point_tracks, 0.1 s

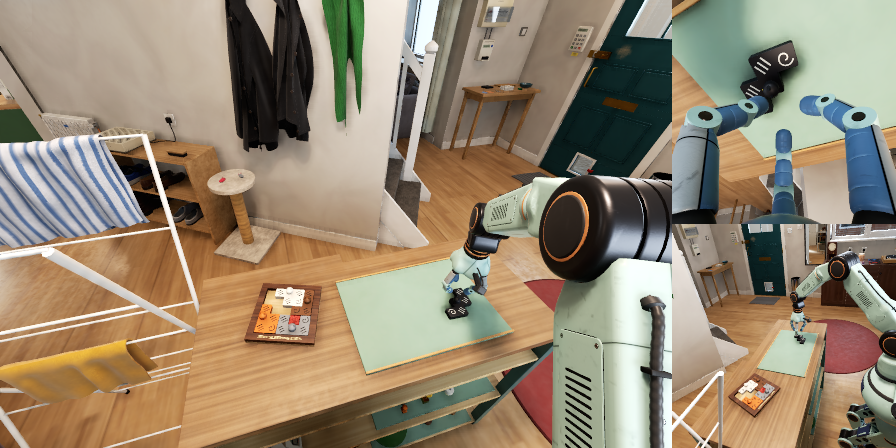R 347 176 761, 1 73 69, -79 -41 45, 36, tips 0 -26 147, 22 13 147, -23 13 147. Base. Camera 1532, 0 -78 -62
0: (470.7, 257.8, 0.679)
1: (466.6, 289.7, 0.748)
2: (447.1, 279.7, 0.774)
3: (0.000, -0.026, 0.147)
4: (0.022, 0.013, 0.147)
5: (-0.023, 0.013, 0.147)
base: (0.000, 0.000, 0.000)

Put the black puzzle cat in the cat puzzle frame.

0: (474.5, 259.2, 0.695)
1: (470.9, 292.8, 0.757)
2: (451.2, 283.2, 0.784)
